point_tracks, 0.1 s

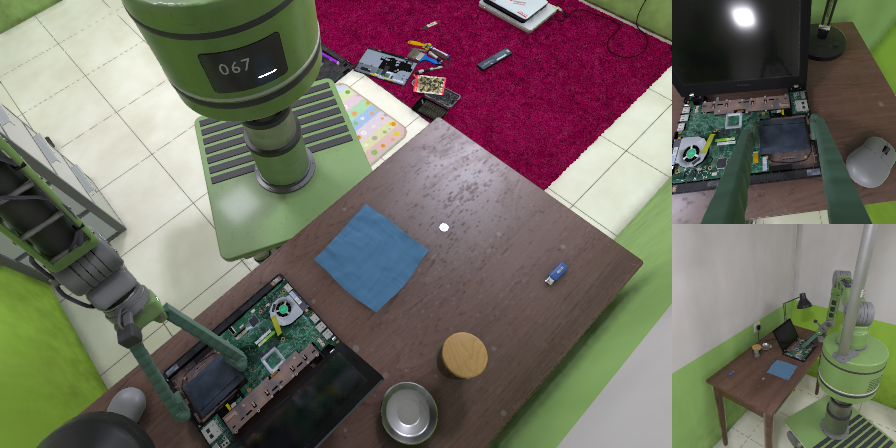R -233 297 731, 41 76 50, -74 60 -31, 105. Camera 803, -9 -44 -89
0: (168.9, 343.7, 0.671)
1: (236.5, 359.4, 0.750)
2: (180.1, 408.2, 0.711)

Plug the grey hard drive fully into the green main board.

0: (168.6, 344.1, 0.670)
1: (236.2, 359.8, 0.750)
2: (179.8, 408.6, 0.711)
